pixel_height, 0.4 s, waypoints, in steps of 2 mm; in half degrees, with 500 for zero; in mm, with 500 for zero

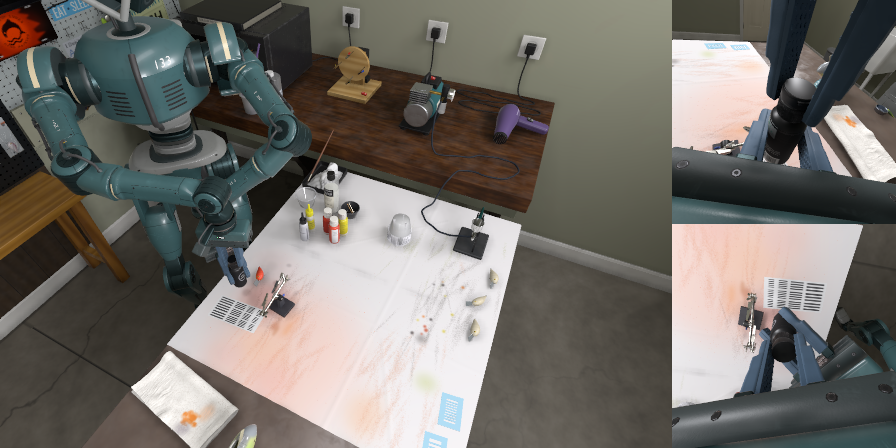R -258 753 597, 0 100 -1, -100 0 7, 24. L -253 805 588, 48 34 -81, -86 0 -51, 30. Camera 1723, -1 73 69, 100 2 0

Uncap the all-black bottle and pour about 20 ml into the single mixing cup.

R232259485502403500493 L238276459500516500490
